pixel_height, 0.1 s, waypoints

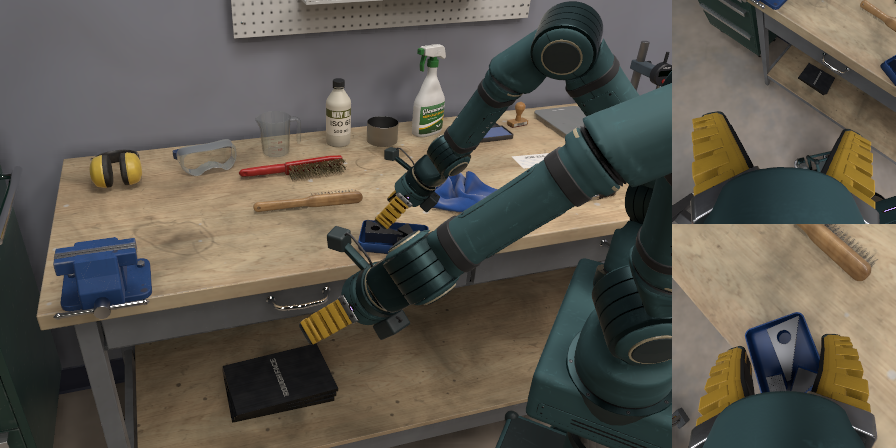R 120 709 1192, -56 80 21, 35 0 94, 68. L 11 572 686, -46 74 49, 73 0 69, 87. Camera 787, 0 53 85, 100 -1 0

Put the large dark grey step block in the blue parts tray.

R394201102500499500499 L340311215500500500500
